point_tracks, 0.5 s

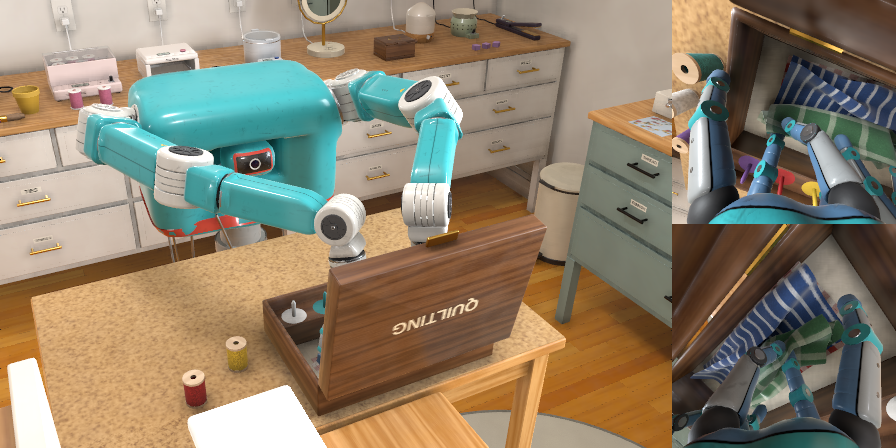R 43 194 1144, 17 94 30, -47 -19 86, 0, tips 0 -7 126, 75 0 122, 0 6 127, -75 0 122. L 168 142 1199, 13 81 58, 2 58 -81, 0, tips 0 6 125, 76 0 122, 0 -7 128, -75 0 122. Base. Camera 794, 0 -87 -50
0: (349.3, 273.9, 1.109)
1: (364.3, 342.8, 1.136)
2: (358.2, 338.8, 1.153)
3: (0.000, -0.007, 0.126)
4: (0.075, 0.000, 0.122)
5: (0.000, 0.006, 0.127)
6: (-0.075, 0.000, 0.122)
10: (428.9, 251.1, 1.130)
11: (433.3, 309.5, 1.191)
12: (431.8, 301.7, 1.207)
13: (0.000, 0.006, 0.125)
14: (0.076, 0.000, 0.122)
15: (0.000, -0.007, 0.128)
16: (-0.075, 0.000, 0.122)
base: (0.000, 0.000, 0.000)

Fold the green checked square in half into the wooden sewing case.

0: (347.5, 251.9, 1.094)
1: (359.4, 321.1, 1.129)
2: (353.9, 316.3, 1.146)
3: (0.000, 0.012, 0.115)
5: (0.000, -0.023, 0.111)
6: (-0.076, 0.000, 0.122)
10: (432.0, 233.6, 1.119)
11: (431.3, 292.6, 1.183)
12: (429.3, 284.7, 1.199)
13: (0.000, -0.013, 0.114)
14: (0.075, 0.000, 0.122)
15: (0.000, 0.022, 0.111)
16: (-0.076, 0.000, 0.122)
